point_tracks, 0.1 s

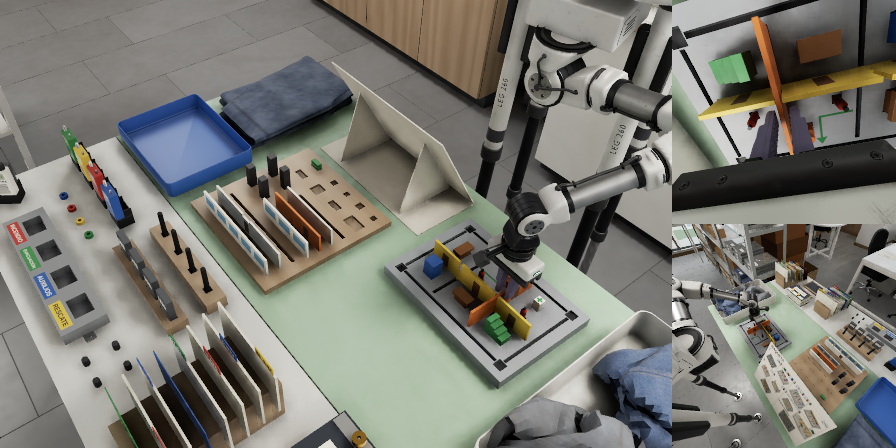R 358 139 1346, 0 70 71, -57 -58 58, 16. Base. Camera 1138, 0 -70 -71
0: (515.6, 250.4, 1.260)
1: (510.4, 294.0, 1.335)
2: (498.0, 283.0, 1.356)
base: (0.000, 0.000, 0.000)

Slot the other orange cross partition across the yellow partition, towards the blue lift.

0: (510.5, 232.7, 1.237)
1: (505.2, 278.3, 1.311)
2: (493.3, 267.0, 1.333)
